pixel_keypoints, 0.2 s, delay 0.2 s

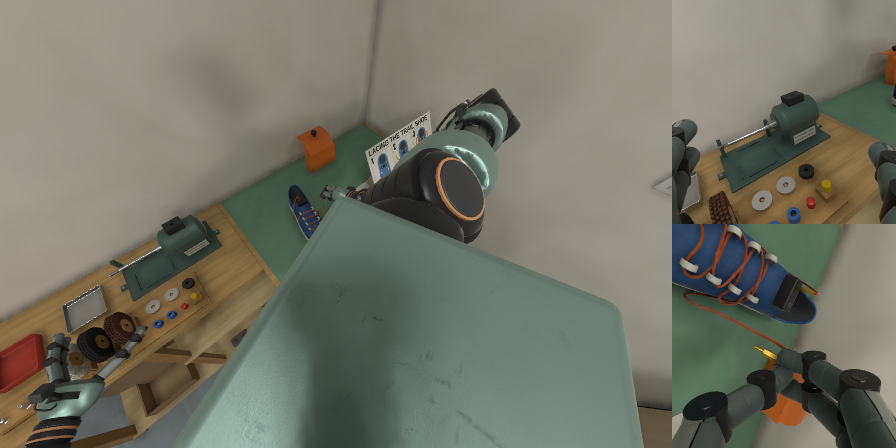R -36 -108 847, -58 -19 79, -64 -50 -58, 0, tips 0 -2 143, 12 3 145, -12 2 145. L -538 260 515, -20 -71 68, 97 -2 26, 126, tips 0 75 145, 12 -74 147, -12 -74 147. Base. Head -62 57. Camera 1649, 0 -54 -84

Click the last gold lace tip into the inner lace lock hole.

R508462501490460501487456501t500515491i500487493m500488494 L235764500304660500226674500 B500500500 E501500
